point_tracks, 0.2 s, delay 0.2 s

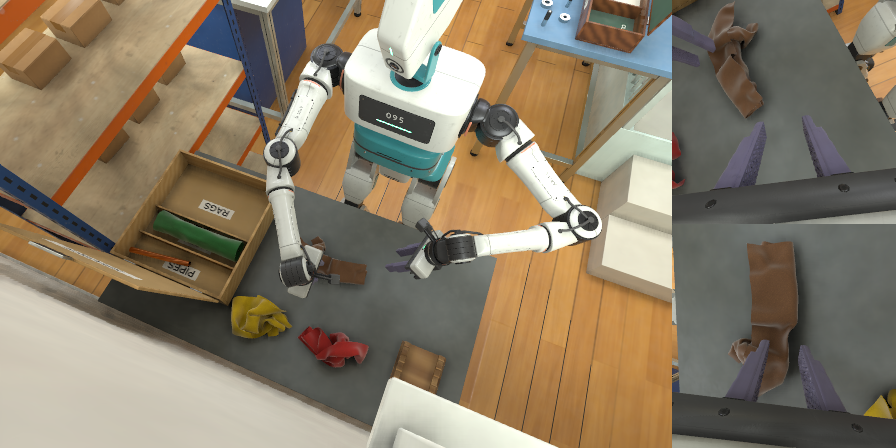R -58 138 1167, 14 11 98, -35 93 -5, 40. L 173 104 1139, -44 18 88, 58 -69 44, 50. Base. Camera 1983, -2 -41 -91
0: (306.9, 270.3, 1.049)
1: (319.1, 260.3, 1.169)
2: (311.8, 279.5, 1.166)
10: (421.5, 254.3, 1.034)
11: (401.2, 250.4, 1.154)
12: (388.8, 268.1, 1.124)
base: (0.000, 0.000, 0.000)

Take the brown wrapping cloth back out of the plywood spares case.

0: (303.9, 256.4, 1.019)
1: (317.6, 246.4, 1.144)
2: (304.3, 278.9, 1.126)
10: (421.5, 254.2, 1.034)
11: (401.2, 250.3, 1.154)
12: (388.8, 268.0, 1.124)
